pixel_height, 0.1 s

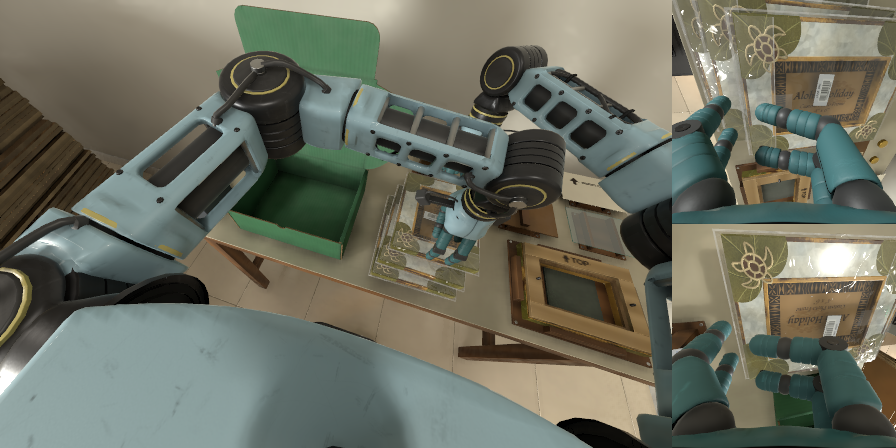R 269 406 353, -7 98 -18, -32 -20 -93, 24, tips 19 -58 131, 19 -17 103, -19 -17 103, -19 -58 131. L 224 406 217, 6 98 18, 31 -19 93, 26, tips 19 -16 115, 19 -58 131, -19 -58 131, -19 -17 103. Base. Camera 542, 0 87 50, 100 0 0

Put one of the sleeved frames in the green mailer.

R446184106502500499499t500500500i500500500m500500500r500500500 L439237107499501500499t500500500i500500500m500500500r500500500 B500500500
